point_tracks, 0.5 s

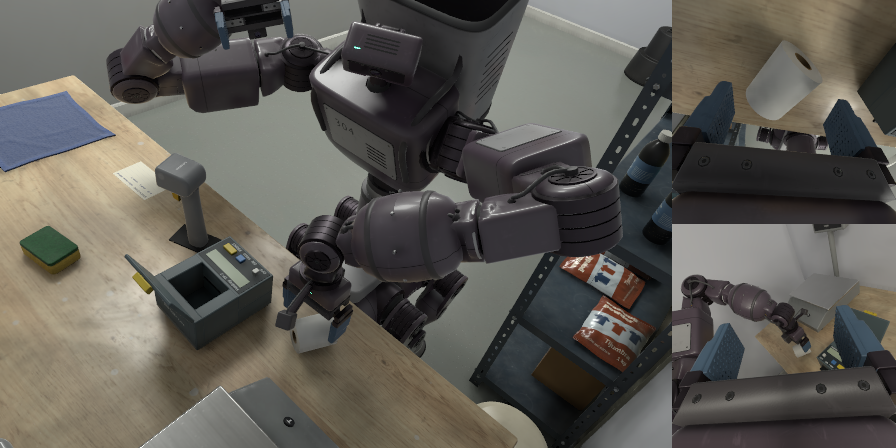R -129 -314 826, 19 74 -65, -98 20 -6, 94. L -37 157 890, -12 73 67, -76 -51 41, 94. Camera 807, 13 -72 -68
0: (249.1, -4.8, 0.904)
1: (289.6, 22.3, 0.829)
2: (220.0, 34.8, 0.823)
10: (320.8, 266.9, 0.809)
11: (290.0, 294.7, 0.913)
12: (338.5, 332.5, 0.867)

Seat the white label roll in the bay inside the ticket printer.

0: (249.0, -4.9, 0.904)
1: (289.6, 22.2, 0.829)
2: (219.9, 34.7, 0.823)
10: (324.1, 254.9, 0.824)
11: (285.0, 300.6, 0.898)
12: (345.2, 322.8, 0.872)
